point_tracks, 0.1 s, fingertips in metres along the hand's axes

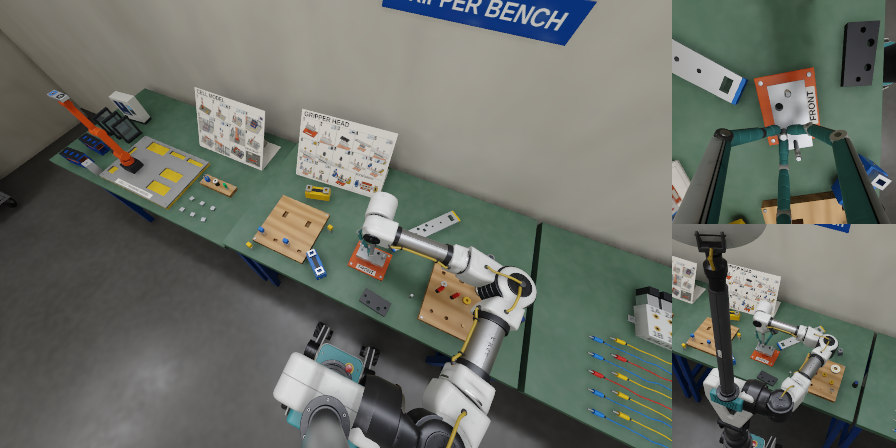R 128 91 956, 0 46 89, -91 36 -19, 11, tips 0 -12 199, 10 6 200, -11 6 200. Base. Camera 972, 0 -47 -88
0: (372.5, 233.4, 0.850)
1: (371.8, 245.1, 0.959)
2: (364.6, 248.2, 0.953)
3 thumb: (0.000, -0.012, 0.199)
4 index: (0.010, 0.006, 0.200)
5 middle: (-0.011, 0.006, 0.200)
base: (0.000, 0.000, 0.000)

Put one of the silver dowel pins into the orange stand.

0: (372.5, 233.5, 0.850)
1: (372.4, 244.9, 0.960)
2: (364.0, 248.5, 0.953)
3 thumb: (0.000, -0.015, 0.199)
4 index: (0.013, 0.008, 0.200)
5 middle: (-0.014, 0.008, 0.200)
